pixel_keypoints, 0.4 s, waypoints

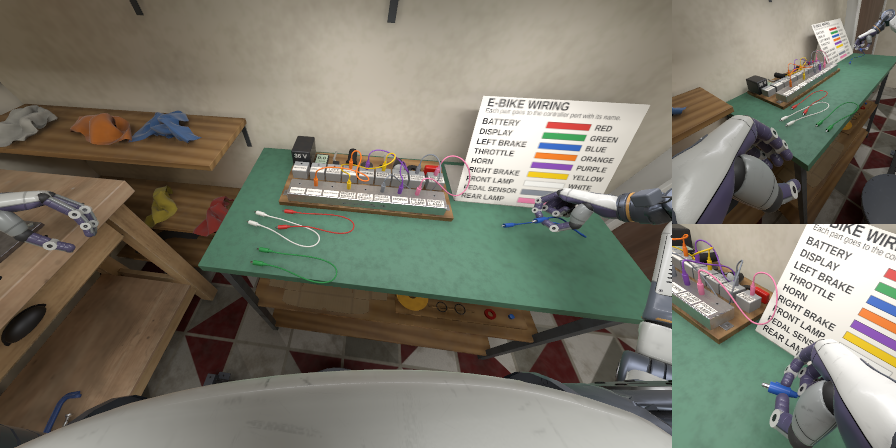R 519 -5 574, -37 58 73, -13 -81 57, 1, tips 18 34 106, 20 57 107, 7 45 63, -10 43 56, -22 42 51. L -495 27 428, 50 69 52, -61 71 -36, 24, tips 15 -28 124, 21 -66 125, 4 -66 125, -12 -67 122, -27 -69 109. Base. Camera 537, 0 -61 -79

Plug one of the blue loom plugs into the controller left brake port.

R799360257728436324723429316t501507496i501493496m500500500r499500500l500500500 L161447500231530502251509498t500500500i500500499m500501500r500500500l500500500 B500500500
